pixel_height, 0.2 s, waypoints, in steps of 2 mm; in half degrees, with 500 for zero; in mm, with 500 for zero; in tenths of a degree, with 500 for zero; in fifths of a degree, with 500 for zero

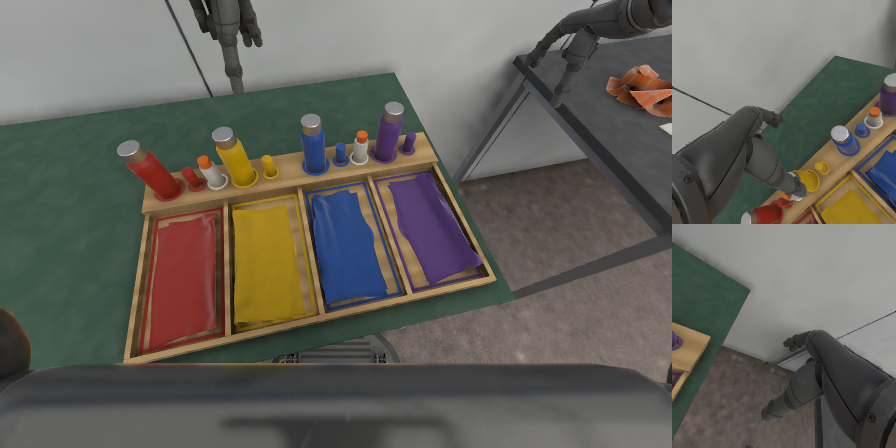R 387 293 459, 0 100 0, 0 0 100, 96, tips 15 -12 123, 24 106 124, 7 106 125, -10 40 66, -21 39 59. L -135 221 393, 1 100 1, -2 1 -100, 96, tips 15 12 123, 24 -105 125, 6 -107 125, -10 -40 66, -22 -39 59. Base. Head 0 57. Camera 1315, 0 88 47, 100 0 0

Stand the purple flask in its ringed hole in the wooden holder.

R543078511500500500500t500500500i500500500m500500500r500500500l500500500 L213059550500498500499t500499500i500500500m500500500r500500500l500500500 B500500500
